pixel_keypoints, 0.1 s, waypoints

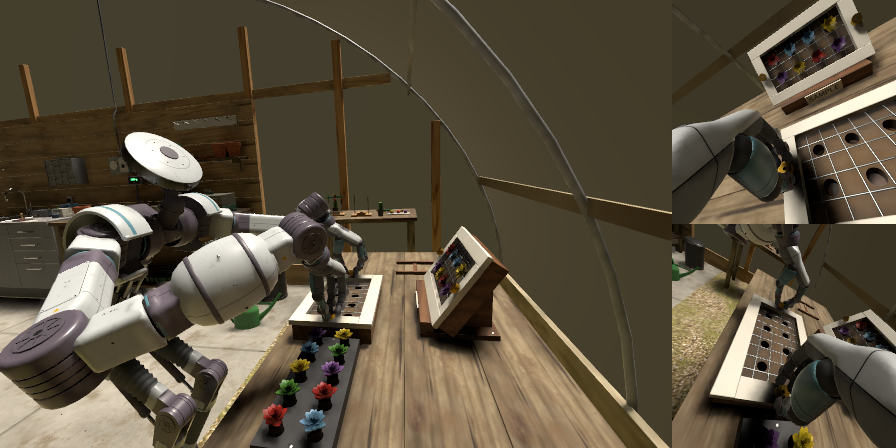R -16 222 805, 6 98 17, 52 -17 83, 15, tips 21 41 152, 34 77 154, 9 75 153. L 51 158 1115, 6 98 18, -100 6 0, 16, tips 23 -41 152, 33 -77 154, 9 -78 154. Base. Camera 445, -6 -98 -18

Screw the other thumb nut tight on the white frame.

R489559502489628515496625490t503517495i498489497m500495498 L511515502510564506515565497t500487496i499507498m500508497 B500500500
